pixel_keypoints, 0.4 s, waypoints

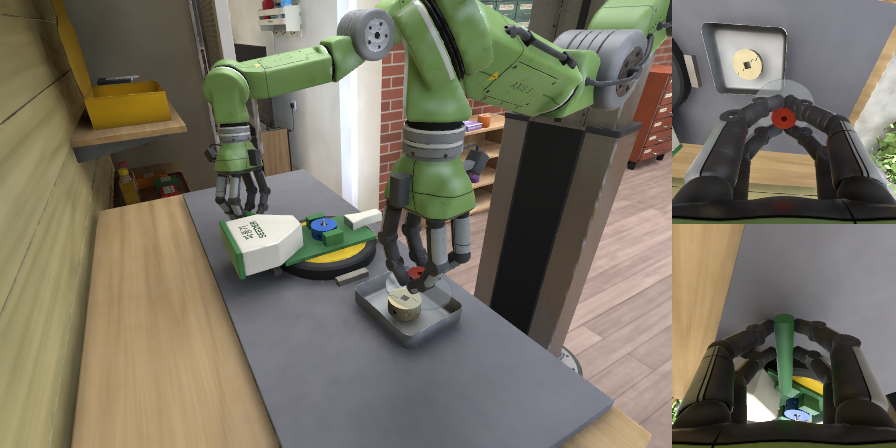R -187 -19 771, 6 95 30, 50 -29 82, 16, tips 18 -16 146, 18 17 146, -18 17 146, -18 -16 146. L 101 60 444, 3 88 47, 56 37 -74, 0, tips 19 6 146, 18 -7 147, -18 -8 146, -18 8 147. Base. Camera 411, -3 -88 -48

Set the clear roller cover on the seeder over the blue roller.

R402397499406486507413481492t500509497i501487495m501487495r501513495 L532385716539507704526505682t499492497i500514493m500511495r500486494 B500500500
